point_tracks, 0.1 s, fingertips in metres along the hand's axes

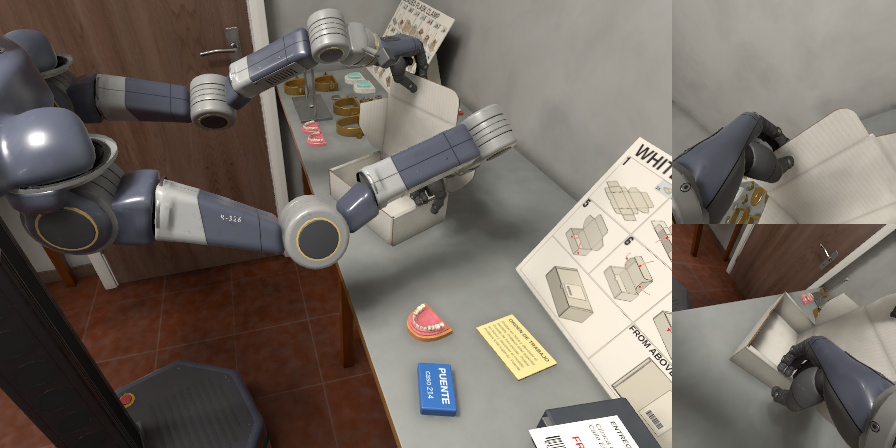R 183 -42 859, 14 70 70, -56 -52 64, 24, tips 15 27 124, 21 66 125, 4 66 125, -12 67 122, -27 69 110. L 165 -289 884, 44 50 75, -70 71 -6, 0, tips 15 -38 124, 23 -51 124, 6 -50 125, -10 -40 59, -21 -40 54. Base. Camera 598, -3 -78 -62
0: (426.6, 153.1, 0.775)
1: (434.0, 207.5, 0.845)
2: (418.8, 196.8, 0.873)
3 thumb: (0.015, 0.027, 0.124)
4 index: (0.021, 0.066, 0.125)
5 middle: (0.004, 0.066, 0.125)
6 ring: (-0.012, 0.067, 0.122)
7 little: (-0.027, 0.069, 0.110)
10: (396.0, 34.6, 0.794)
11: (411.9, 86.1, 0.884)
12: (418.6, 79.4, 0.885)
13 thumb: (0.015, -0.038, 0.124)
14 index: (0.023, -0.051, 0.124)
15 middle: (0.006, -0.050, 0.125)
16 ring: (-0.010, -0.040, 0.059)
17 little: (-0.021, -0.040, 0.054)
base: (0.000, 0.000, 0.000)

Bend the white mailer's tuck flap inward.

0: (425.5, 161.6, 0.789)
1: (434.8, 216.3, 0.853)
2: (417.2, 204.1, 0.886)
4 index: (0.023, 0.081, 0.128)
6 ring: (-0.012, 0.066, 0.121)
10: (396.7, 34.7, 0.794)
11: (412.7, 86.0, 0.883)
12: (419.4, 79.3, 0.885)
13 thumb: (0.020, -0.074, 0.104)
14 index: (0.020, -0.036, 0.116)
15 middle: (0.004, -0.031, 0.113)
16 ring: (-0.010, -0.041, 0.058)
17 little: (-0.021, -0.041, 0.052)
